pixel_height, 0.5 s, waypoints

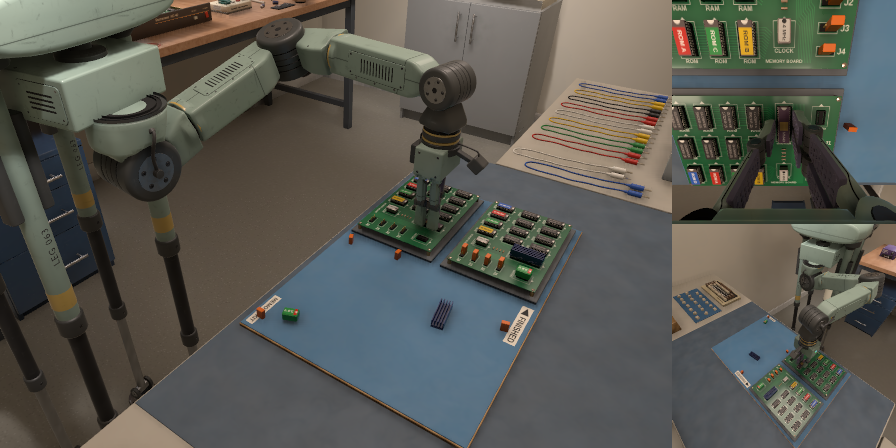R 180 532 812, 0 100 0, -57 0 -82, 21. Base. Camera 585, 0 56 83, 100 -1 0

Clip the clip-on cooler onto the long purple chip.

R431205075500505500510 B500500500
